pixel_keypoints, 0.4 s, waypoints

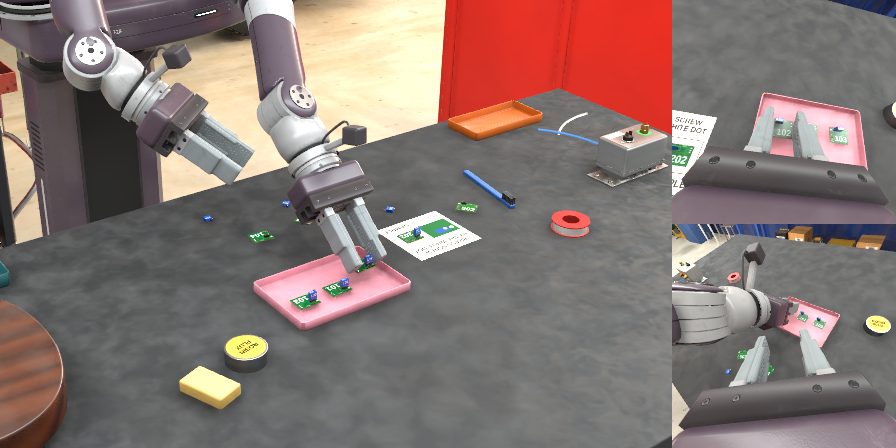R -129 -78 1362, 81 57 10, -22 47 -86, 44. L 36 42 1366, 45 86 -22, -80 28 -54, 29. Camera 1585, 2 -88 -48

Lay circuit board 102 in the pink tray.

R322326500 L485431501521553506532546495
